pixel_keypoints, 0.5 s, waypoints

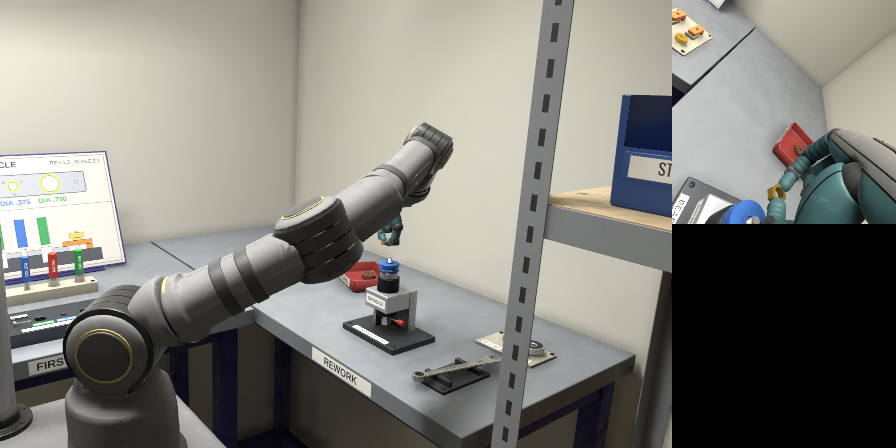R 91 38 1098, -4 97 24, -31 -24 92, 4, tips 14 27 90, 15 48 92, 5 38 53. Base. Camera 466, 4 -97 -24

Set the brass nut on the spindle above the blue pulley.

R558443494557544497552539492t500505498i500496498m500500500 B500500500
